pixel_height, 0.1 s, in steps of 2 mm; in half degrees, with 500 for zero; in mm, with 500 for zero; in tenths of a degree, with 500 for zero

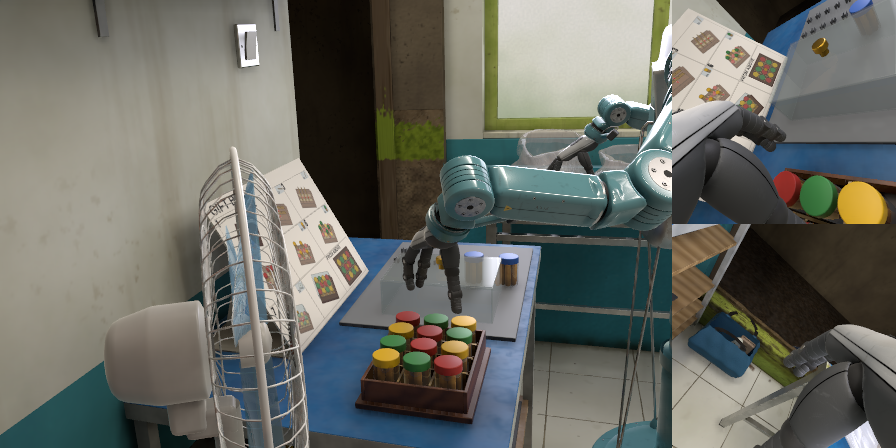R 622 431 1740, 5 100 -2, -91 6 41, 96, tips 15 -12 123, 21 106 124, 4 106 125. L 133 403 968, -1 100 1, 43 1 -90, 96, tips 15 12 123, 24 -106 124, 7 -106 125. Base. Camera 1300, -2 28 96, 100 6 0

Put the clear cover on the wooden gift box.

L434287452500500500499t500491501i500507501m500505500 B500500500
